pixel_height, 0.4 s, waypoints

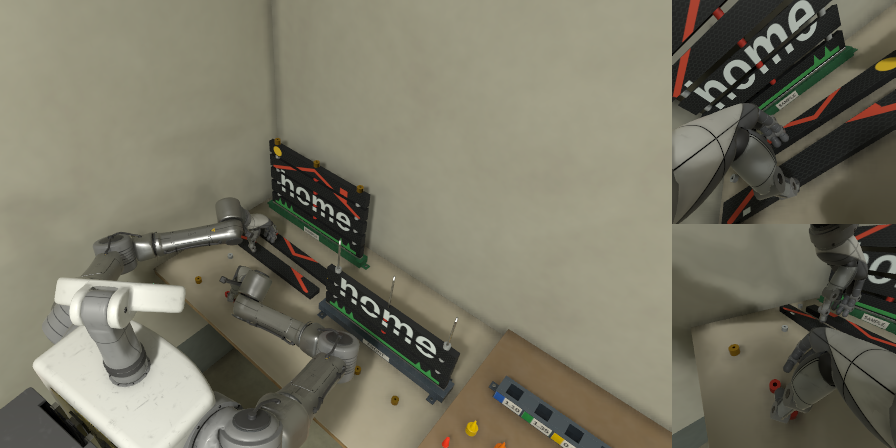R -291 1243 1013, -50 87 3, 8 1 100, 15, tips 16 29 122, 17 73 124, 7 47 80, -11 43 72. L -204 1198 1188, 0 100 0, -67 0 -75, 59, tips 12 -13 134, 25 -89 136, 7 -88 135, -11 -89 131. Base. Camera 1270, 3 68 74, 100 -4 0

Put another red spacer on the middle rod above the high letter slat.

R227293005501500500497t501504500i501496500m500500500r500500499 L262243072500500500501t500500500i500500500m500500500r500500500 B500500500
